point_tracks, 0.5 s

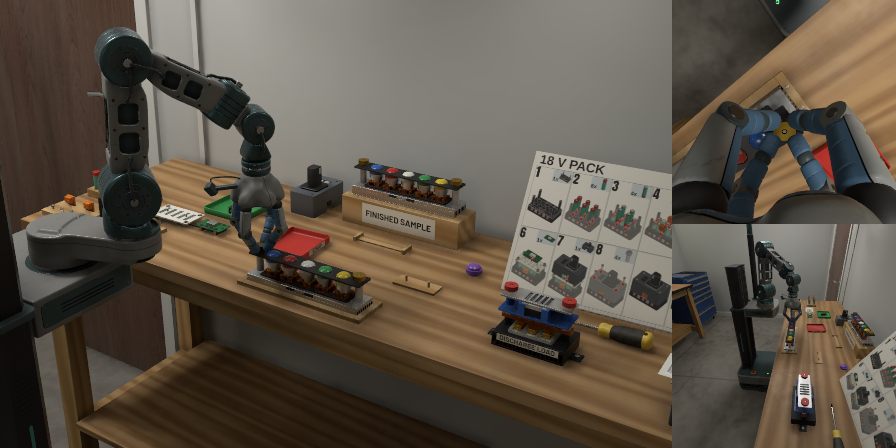R -162 39 1882, 1 92 40, 44 -36 82, 18, tips 0 -18 156, 19 0 157, 0 19 157, -18 0 157. Base. Camera 875, 0 -92 -40
0: (256.3, 188.8, 1.834)
1: (254.0, 245.0, 1.866)
2: (263.2, 238.2, 1.898)
3: (0.000, -0.018, 0.156)
4: (0.019, 0.000, 0.157)
5: (0.000, 0.019, 0.157)
6: (-0.018, 0.000, 0.157)
base: (0.000, 0.000, 0.000)

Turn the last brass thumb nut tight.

0: (256.3, 188.4, 1.834)
1: (253.7, 242.5, 1.876)
2: (263.5, 240.1, 1.887)
3: (0.000, -0.005, 0.149)
4: (-0.003, 0.000, 0.144)
5: (0.000, -0.004, 0.144)
6: (0.005, 0.000, 0.144)
base: (0.000, 0.000, -0.001)
